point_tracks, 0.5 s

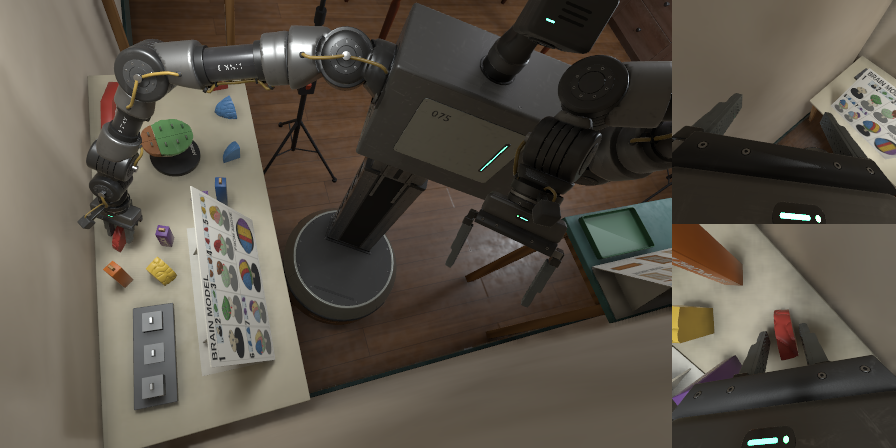R -592 30 1081, -30 62 72, -93 -37 -6, 42. L 234 82 602, -34 88 33, -83 -45 35, 110. Base. Camera 1955, 21 -38 -90
0: (114.7, 205.2, 0.994)
1: (130.3, 237.9, 1.083)
2: (108.7, 229.6, 1.079)
10: (526.8, 206.4, 0.562)
11: (448.4, 256.5, 0.625)
12: (530.1, 298.4, 0.580)
base: (0.000, 0.000, 0.000)

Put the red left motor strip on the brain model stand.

0: (114.5, 205.4, 0.995)
1: (123.0, 235.4, 1.083)
2: (115.4, 232.5, 1.081)
10: (527.2, 206.3, 0.562)
11: (448.8, 256.4, 0.625)
12: (530.5, 298.2, 0.580)
